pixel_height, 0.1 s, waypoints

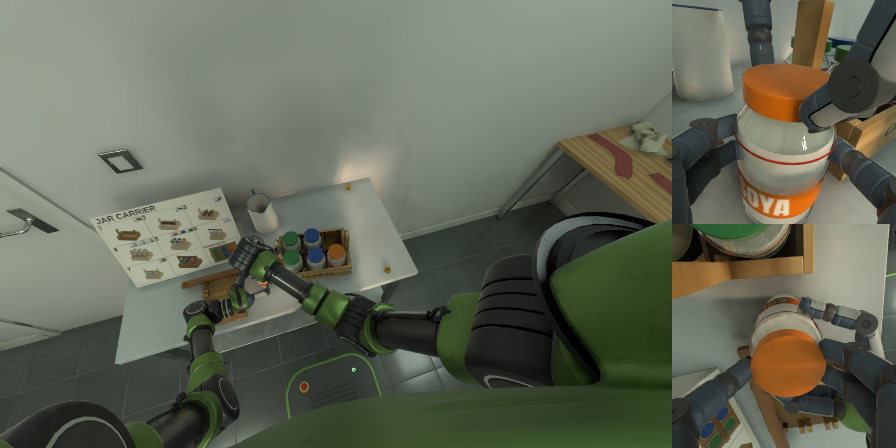R -269 805 356, -11 99 -2, 18 0 -98, 49, tips 0 -31 145, 12 35 146, -12 34 147. L -272 860 349, 46 21 87, 88 0 -47, 63, tips 0 40 145, 12 -40 146, -12 -40 146. Base. Head -17 56. Camera 926, 0 83 56, 100 0 0

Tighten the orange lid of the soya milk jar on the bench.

R259266121500514500486t500532487i500469491m500470490 L261274067500501500485t500465491i500532491m500531492 B500499500
